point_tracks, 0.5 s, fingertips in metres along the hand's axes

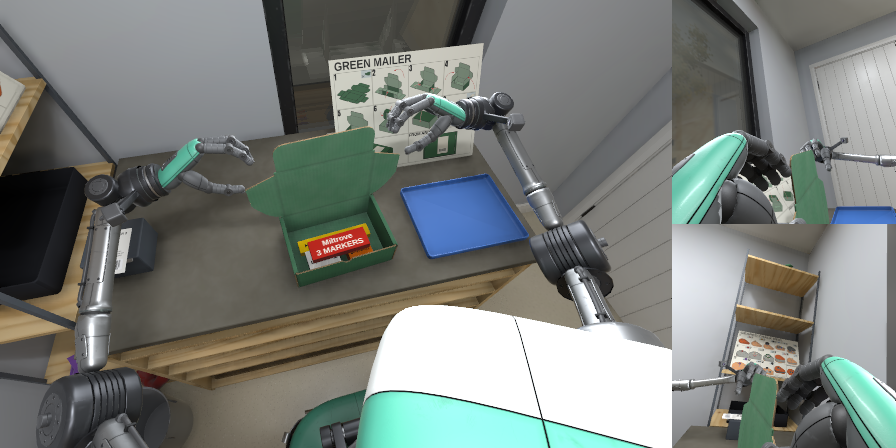R 138 -176 626, -76 64 13, -60 -60 -53, 43, tips 15 18 124, 21 75 125, 4 76 125, -12 76 122, -28 79 109. L -174 -92 568, 88 21 42, -37 86 36, 43, tips 15 -18 124, 21 -76 125, 4 -76 125, -12 -76 121, -27 -78 110. Base. Camera 679, 1 -55 -84
0: (450.1, 96.1, 0.611)
1: (409.8, 148.0, 0.643)
2: (395.1, 124.9, 0.610)
3 thumb: (0.015, 0.018, 0.124)
4 index: (0.021, 0.075, 0.125)
5 middle: (0.004, 0.076, 0.125)
6 ring: (-0.012, 0.076, 0.122)
7 little: (-0.028, 0.079, 0.109)
10: (168.7, 153.6, 0.517)
11: (236.4, 188.3, 0.579)
12: (245.3, 157.4, 0.557)
13 thumb: (0.015, -0.018, 0.124)
14 index: (0.021, -0.076, 0.125)
15 middle: (0.004, -0.076, 0.125)
16 ring: (-0.012, -0.076, 0.121)
17 little: (-0.027, -0.078, 0.110)
base: (0.000, 0.000, 0.000)

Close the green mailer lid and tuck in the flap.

0: (425.2, 100.0, 0.627)
1: (387.8, 149.0, 0.635)
2: (371.5, 123.3, 0.613)
4 index: (0.021, 0.076, 0.125)
5 middle: (0.004, 0.075, 0.125)
6 ring: (-0.012, 0.077, 0.122)
10: (195.2, 146.4, 0.548)
11: (260.2, 177.7, 0.588)
12: (266.2, 144.7, 0.575)
13 thumb: (0.015, -0.019, 0.124)
